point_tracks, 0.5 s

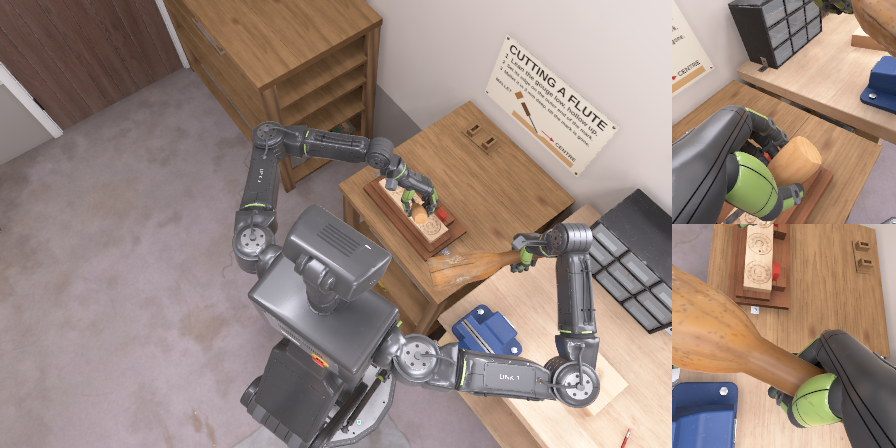R 455 111 1227, -7 76 65, -13 -65 75, 0, tips 14 47 120, 21 45 123, 5 43 121, -13 47 122, -27 47 108. L 231 -34 1362, 7 74 66, -100 7 3, 32, tips 15 -23 124, 22 -71 125, 4 -70 125, -12 -66 121, -27 -67 109. Base. Camera 2278, -2 -42 -91
0: (530.6, 231.4, 1.150)
1: (516.8, 269.9, 1.220)
2: (513.6, 264.3, 1.235)
3: (0.014, 0.047, 0.120)
4: (0.021, 0.045, 0.123)
5: (0.005, 0.043, 0.121)
6: (-0.013, 0.047, 0.122)
7: (-0.027, 0.047, 0.108)
10: (419.3, 176.4, 1.282)
11: (408.2, 211.7, 1.362)
12: (426.8, 210.3, 1.361)
13: (0.015, -0.023, 0.124)
14: (0.022, -0.071, 0.125)
15: (0.004, -0.070, 0.125)
16: (-0.012, -0.066, 0.121)
17: (-0.027, -0.067, 0.109)
base: (0.000, 0.000, 0.000)

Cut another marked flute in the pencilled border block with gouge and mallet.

0: (532.2, 230.7, 1.150)
1: (517.2, 269.3, 1.220)
2: (514.0, 263.6, 1.235)
3: (0.025, 0.082, 0.098)
4: (0.017, 0.013, 0.101)
5: (0.005, 0.036, 0.117)
10: (419.8, 176.1, 1.283)
11: (411.3, 211.2, 1.363)
12: (424.6, 210.3, 1.362)
13: (0.018, -0.059, 0.111)
14: (0.021, -0.050, 0.119)
15: (0.005, -0.058, 0.121)
16: (-0.012, -0.061, 0.120)
17: (-0.028, -0.068, 0.109)
base: (0.000, 0.000, -0.001)
